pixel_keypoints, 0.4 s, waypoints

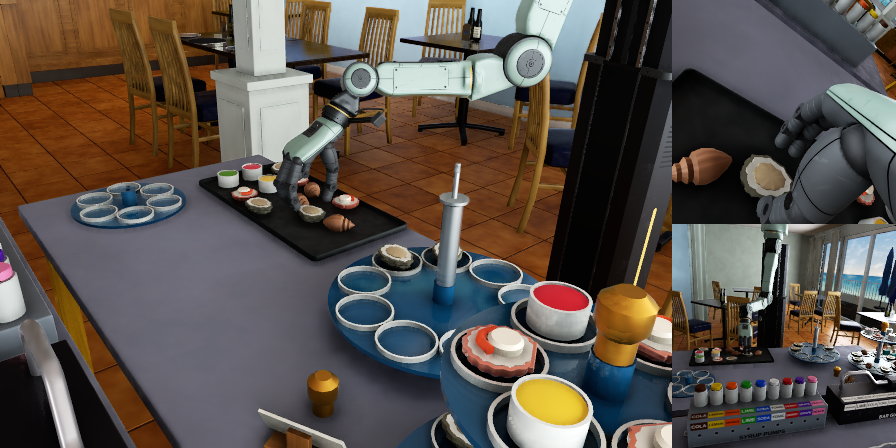R -54 -56 1204, -1 90 43, -87 20 -45, 59, tips 20 18 148, 31 95 150, 8 96 150, -13 48 80. Base. Camera 517, 1 -90 -43

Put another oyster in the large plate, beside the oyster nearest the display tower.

R473394509488470507460479511t500506500i500492500m500492500r500500501 B500500500
